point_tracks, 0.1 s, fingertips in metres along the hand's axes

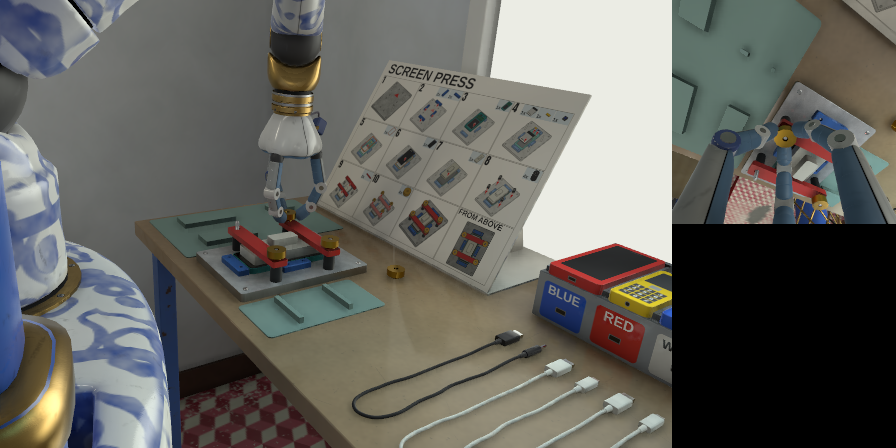R -74 -21 907, -7 93 35, 57 33 -75, 19, tips 0 -16 146, 16 10 147, -16 9 146. Base. Camera 359, 6 -94 -35
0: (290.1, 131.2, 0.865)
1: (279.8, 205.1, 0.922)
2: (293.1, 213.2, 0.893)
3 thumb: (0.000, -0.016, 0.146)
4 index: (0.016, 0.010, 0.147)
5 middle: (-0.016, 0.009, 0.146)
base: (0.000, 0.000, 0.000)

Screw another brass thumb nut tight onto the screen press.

0: (290.2, 130.6, 0.865)
1: (282.0, 206.0, 0.917)
2: (290.9, 211.2, 0.898)
3 thumb: (0.000, -0.015, 0.146)
4 index: (0.015, 0.009, 0.146)
5 middle: (-0.014, 0.008, 0.146)
